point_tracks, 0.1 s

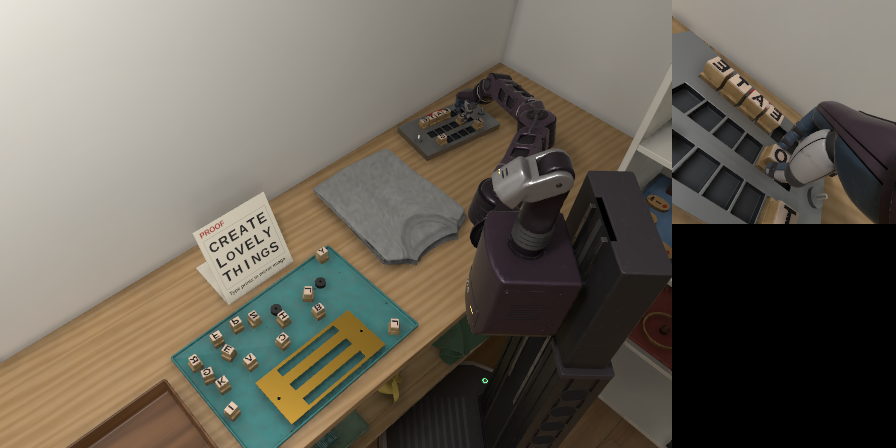R 387 -332 1859, 0 63 78, -52 -67 54, 7, tips 13 25 105, 14 51 106, 6 38 54, -9 35 48, -18 35 44. Base. Camera 1246, 1 -65 -76
0: (467.7, 83.1, 1.766)
1: (463.9, 117.3, 1.852)
2: (458.3, 112.2, 1.867)
3: (0.013, 0.025, 0.105)
4: (0.014, 0.051, 0.106)
5: (0.006, 0.038, 0.054)
6: (-0.009, 0.035, 0.048)
7: (-0.018, 0.035, 0.044)
base: (0.000, 0.000, 0.000)

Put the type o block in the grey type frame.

0: (468.1, 81.1, 1.761)
1: (464.6, 115.7, 1.847)
2: (458.3, 110.1, 1.863)
3: (0.013, 0.021, 0.105)
4: (0.014, 0.054, 0.106)
5: (0.006, 0.037, 0.054)
6: (-0.009, 0.036, 0.048)
7: (-0.018, 0.035, 0.043)
